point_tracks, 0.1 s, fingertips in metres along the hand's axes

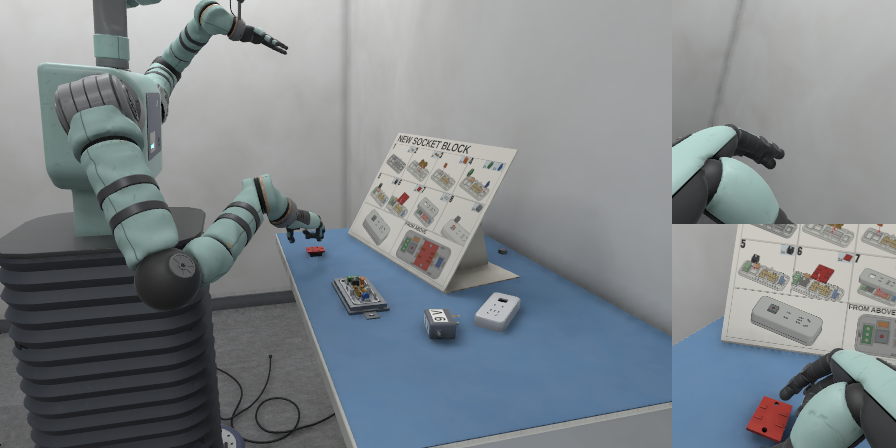R -70 33 1068, -9 59 80, 99 -5 15, 33, tips 13 8 104, 13 70 105, 5 37 62. L -161 -513 1332, 90 44 -2, -12 21 -97, 81, tips 13 10 103, 18 -89 104, 3 -89 105. Base. Camera 373, -1 -96 -28
0: (306.8, 205.0, 0.972)
1: (293.5, 238.1, 1.064)
2: (316.2, 236.8, 1.072)
3 thumb: (0.013, 0.008, 0.104)
4 index: (0.013, 0.070, 0.105)
5 middle: (0.005, 0.037, 0.062)
10: (242.1, 27.2, 1.334)
11: (275.0, 42.2, 1.283)
12: (283.3, 47.9, 1.381)
13 thumb: (0.013, 0.010, 0.103)
14 index: (0.018, -0.089, 0.104)
15 middle: (0.003, -0.089, 0.105)
base: (0.000, 0.000, 0.000)

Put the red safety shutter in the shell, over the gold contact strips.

0: (308.6, 205.5, 0.974)
1: (295.2, 238.4, 1.066)
2: (317.8, 237.1, 1.074)
4 index: (0.013, 0.071, 0.105)
5 middle: (0.006, 0.037, 0.062)
10: (242.2, 27.2, 1.334)
11: (275.1, 42.2, 1.283)
12: (283.4, 48.0, 1.381)
base: (0.000, 0.000, -0.001)
